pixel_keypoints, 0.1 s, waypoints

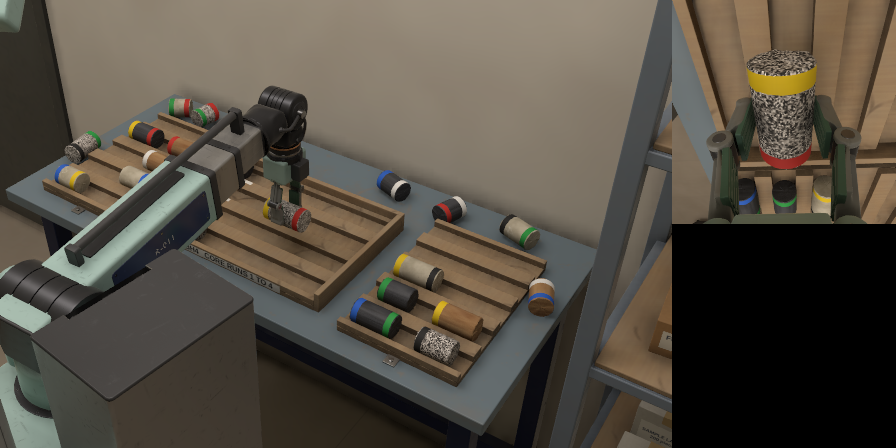R -98 -27 1694, 0 80 59, 56 -49 67, 47. Base. Camera 1082, 1 -80 -60

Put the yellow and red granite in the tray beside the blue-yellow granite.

R392402507387488510404469505 B500500500
